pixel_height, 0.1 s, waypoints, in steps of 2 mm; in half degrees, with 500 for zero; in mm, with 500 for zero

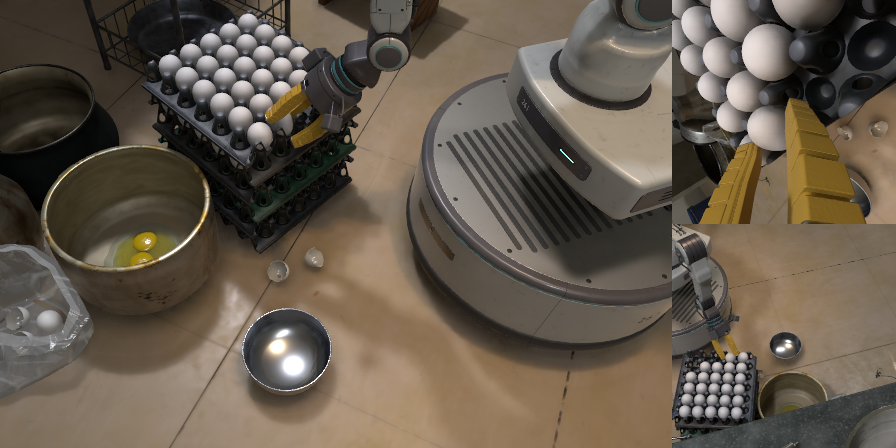R -44 706 740, -64 77 5, 75 61 25, 46. Camera 1012, 5 80 60, 100 -6 0

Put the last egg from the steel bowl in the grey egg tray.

R286124152500500500510
